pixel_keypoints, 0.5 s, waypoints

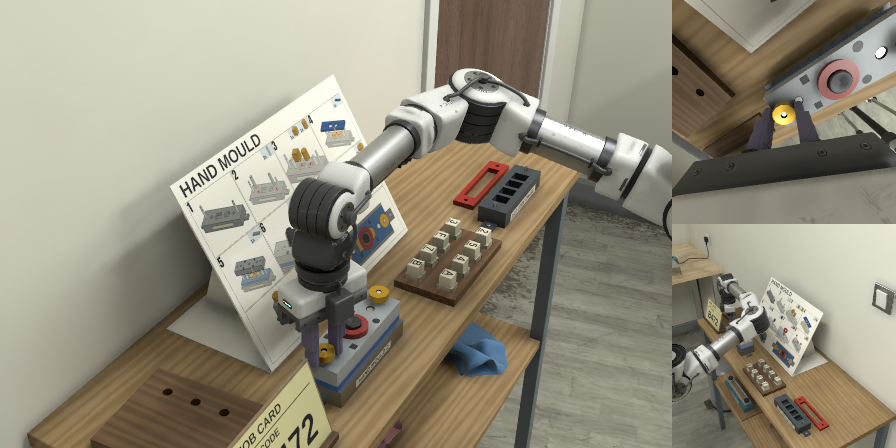R -16 168 1231, 1 84 55, 78 -35 52, 29. Camera 894, -1 -84 -55

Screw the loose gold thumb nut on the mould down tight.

R486579500472684512502688488
